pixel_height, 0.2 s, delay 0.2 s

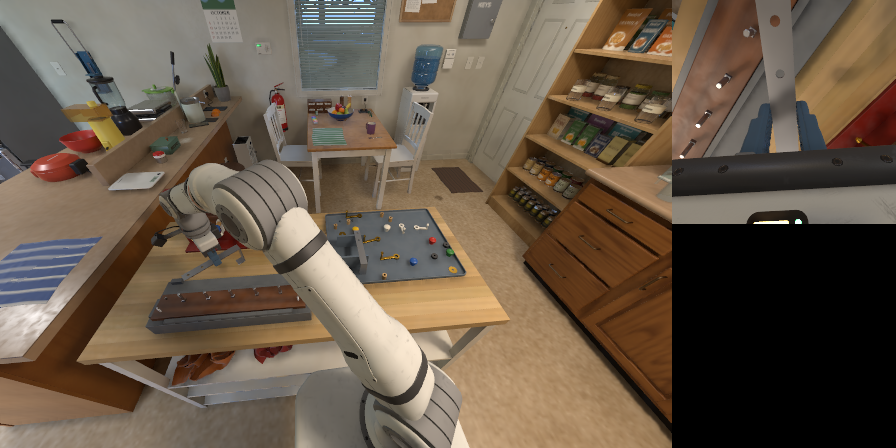R -378 553 439, 0 100 0, -71 -1 71, 24. Base. Camera 731, 0 68 73, 100 0 0

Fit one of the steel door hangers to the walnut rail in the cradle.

R182266175500445501476 B500500500
